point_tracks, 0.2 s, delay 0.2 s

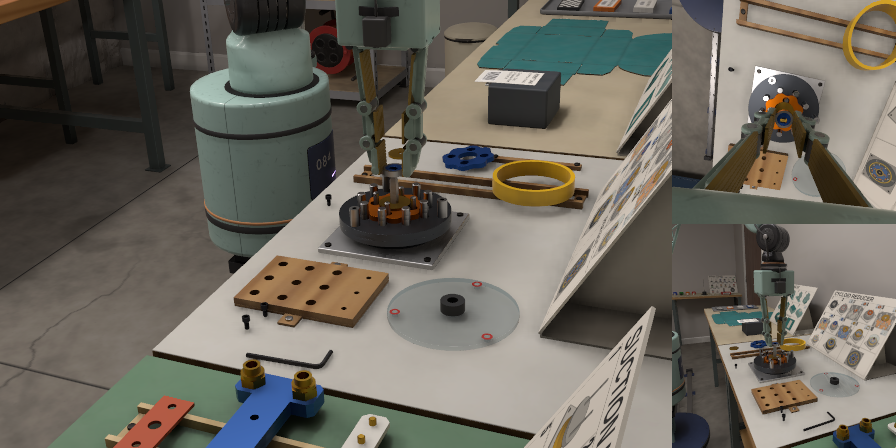R 80 -95 1269, 6 90 43, 94 10 -34, 30. Base. Camera 1413, -6 -90 -43
0: (389.7, 70.8, 1.217)
1: (375.4, 153.5, 1.277)
2: (410.2, 156.2, 1.260)
base: (0.000, 0.000, 0.000)

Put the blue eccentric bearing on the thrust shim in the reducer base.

0: (390.4, 72.6, 1.219)
1: (386.5, 155.9, 1.274)
2: (400.4, 156.9, 1.267)
